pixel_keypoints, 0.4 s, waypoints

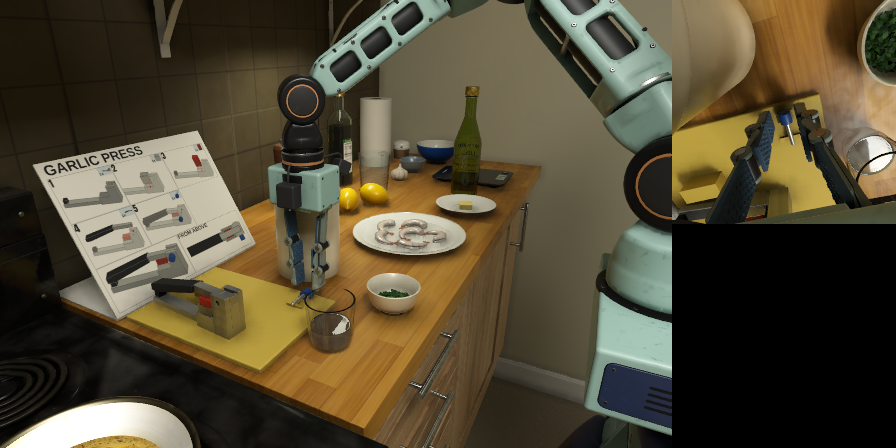R -46 82 765, 2 93 36, 86 17 -48, 27. Base. Camera 401, -2 -93 -36

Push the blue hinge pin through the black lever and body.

R469484508460580508483590508 B500500500
